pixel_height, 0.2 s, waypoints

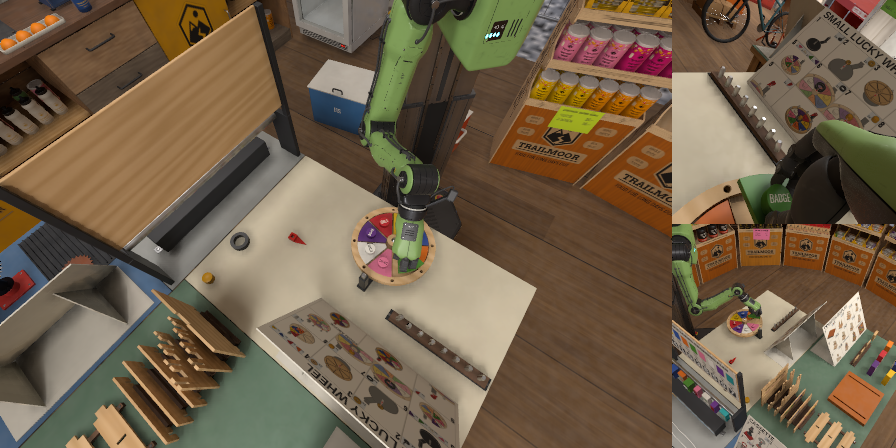R 137 739 280, 0 100 0, -22 0 -98, 21, tips 15 26 124, 25 63 126, 6 62 125, -10 43 56. Base. Camera 849, -6 89 46, 100 6 0

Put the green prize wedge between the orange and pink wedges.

R406256110500500500485t502516496i498489497m500494498r500500500 B500500500
